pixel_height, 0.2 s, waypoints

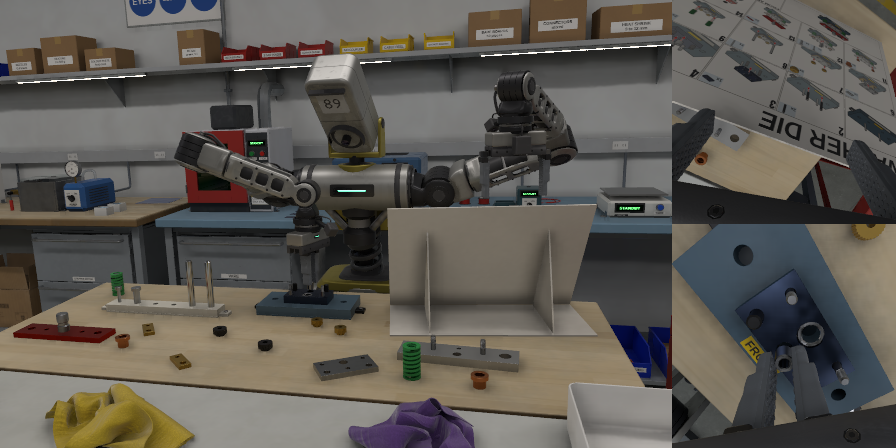R -76 393 1353, 0 100 0, -57 0 -82, 14. L 360 173 1184, 0 100 0, 100 0 8, 110. Base. Camera 467, -1 19 98, 100 4 0

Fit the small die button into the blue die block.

R310279069500500500486 L513190294 B500500500
